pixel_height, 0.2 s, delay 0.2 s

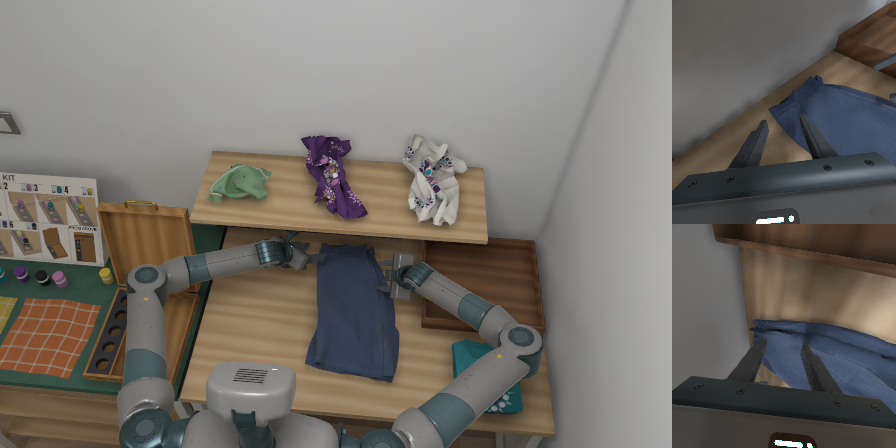R 123 1559 1105, -34 75 57, -11 57 -82, 64. L -91 1558 1199, 49 68 55, 76 -2 -65, 59. Base. Camera 1637, -1 76 64, 100 1 0

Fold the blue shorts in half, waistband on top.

R378264070484523529503 L313248073502512500500
